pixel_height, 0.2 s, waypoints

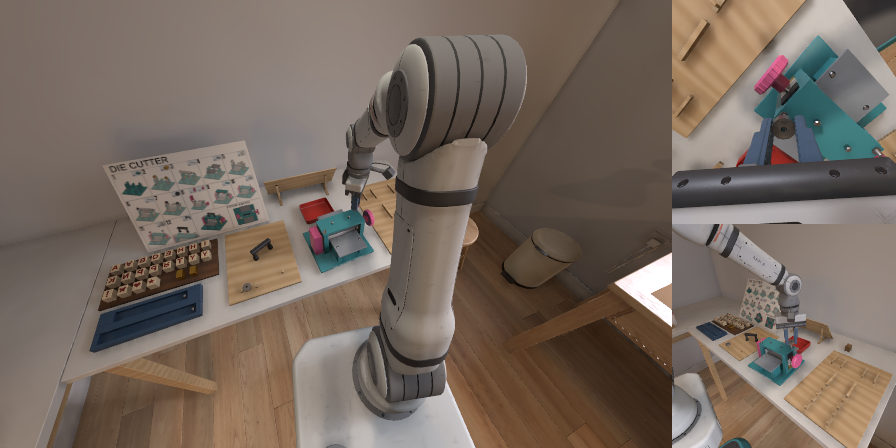R 65 507 538, 0 100 0, -32 0 -95, 23. Base. Camera 657, 0 75 66, 100 0 0

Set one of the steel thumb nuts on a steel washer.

R355203148500499500477 B500500500
